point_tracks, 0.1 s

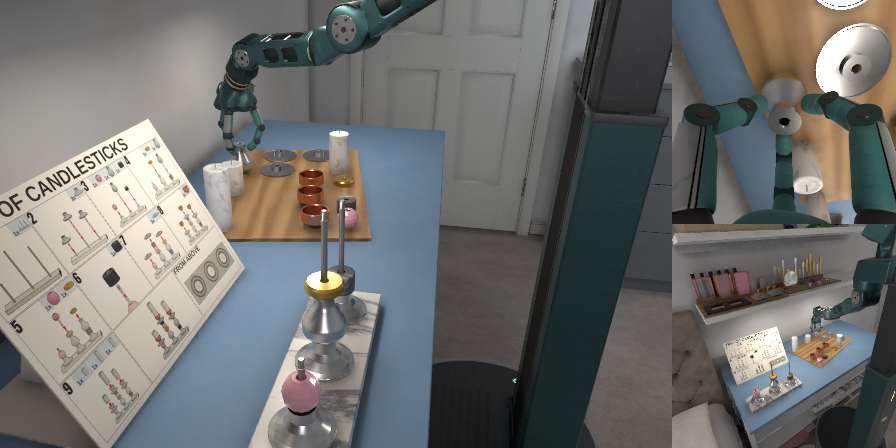R -238 -191 1378, -1 89 45, 72 32 -62, 39, tips 0 -27 152, 24 14 152, -24 14 152. Base. Camera 1285, 1 -89 -45
0: (234.1, 96.0, 1.324)
1: (230.4, 142.2, 1.396)
2: (245.1, 147.7, 1.360)
3: (0.000, -0.027, 0.152)
4: (0.024, 0.014, 0.152)
5: (-0.024, 0.014, 0.152)
base: (0.000, 0.000, 0.000)

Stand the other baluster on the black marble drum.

0: (234.3, 97.8, 1.326)
1: (233.0, 144.7, 1.392)
2: (242.6, 148.4, 1.368)
3: (0.000, -0.016, 0.152)
4: (0.015, 0.009, 0.153)
5: (-0.016, 0.009, 0.153)
